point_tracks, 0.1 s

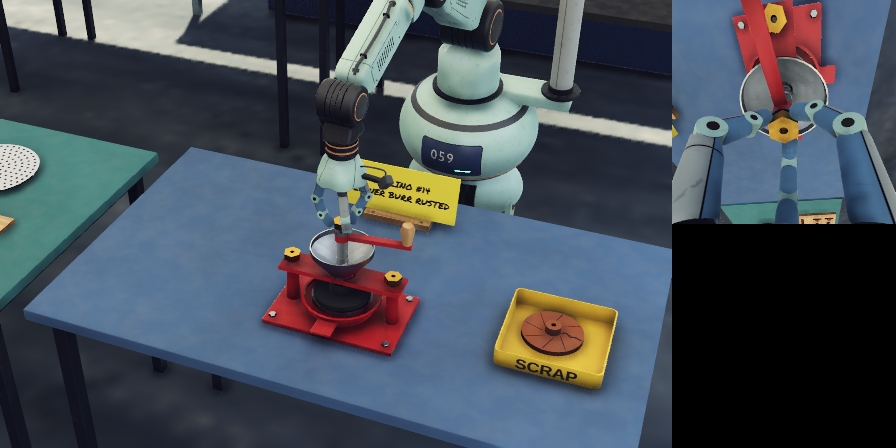R 11 -5 1843, 0 82 57, -86 30 -42, 28, tips 0 -23 146, 22 2 145, -14 16 145. Base. Camera 2047, 0 -82 -57
0: (340.9, 166.0, 1.774)
1: (351.8, 216.7, 1.853)
2: (329.6, 224.4, 1.832)
3: (0.000, -0.023, 0.146)
4: (0.022, 0.002, 0.145)
5: (-0.014, 0.016, 0.145)
base: (0.000, 0.000, 0.000)

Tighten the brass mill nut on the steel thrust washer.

0: (340.7, 164.5, 1.772)
1: (354.0, 214.7, 1.853)
2: (327.2, 223.8, 1.829)
3: (0.000, -0.033, 0.146)
4: (0.031, 0.010, 0.145)
5: (-0.025, 0.020, 0.145)
